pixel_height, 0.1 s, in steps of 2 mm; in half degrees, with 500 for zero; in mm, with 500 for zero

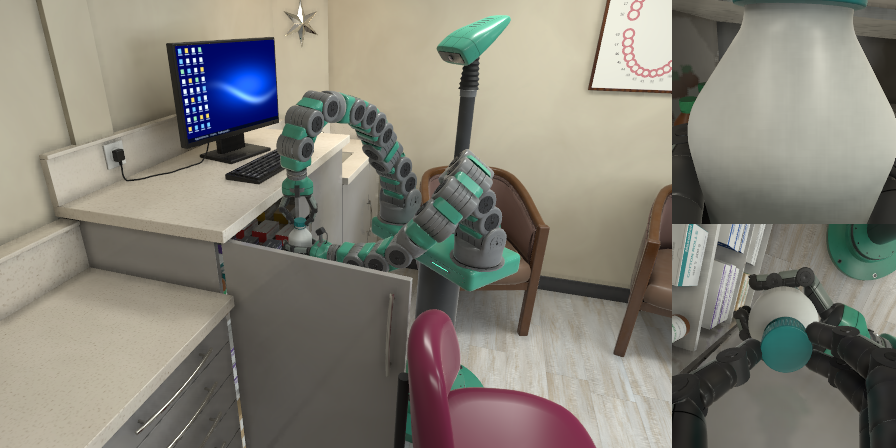R -115 573 1297, 0 99 13, 100 -1 4, 30, tips 0 -23 145, 12 24 147, -12 23 147. L -154 667 1320, -91 -1 41, 41 -3 91, 23, tips 0 26 143, 12 -14 144, -12 -13 144. Camera 1641, 0 41 91, 100 0 0

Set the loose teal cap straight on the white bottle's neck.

R298219534505500498485t500508497i500491498m500493498 L288242487499500500485t500484495i500510497m500509497
